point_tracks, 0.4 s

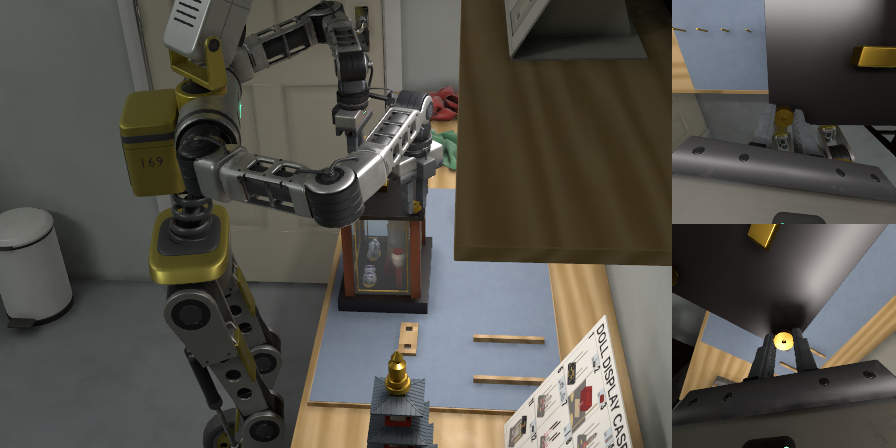R 156 -40 1748, 6 84 54, 79 -37 49, 23. L 45 -150 1934, 6 84 54, -34 52 -78, 23. Base. Camera 1186, -6 -84 -54
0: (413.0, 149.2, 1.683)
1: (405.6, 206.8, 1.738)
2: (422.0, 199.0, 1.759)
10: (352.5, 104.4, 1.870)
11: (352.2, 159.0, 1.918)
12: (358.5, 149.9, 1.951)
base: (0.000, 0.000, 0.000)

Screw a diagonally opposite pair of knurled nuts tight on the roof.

0: (412.9, 149.5, 1.683)
1: (408.8, 203.7, 1.747)
2: (418.8, 202.7, 1.748)
10: (352.0, 104.0, 1.869)
11: (351.3, 155.6, 1.929)
12: (358.3, 152.6, 1.939)
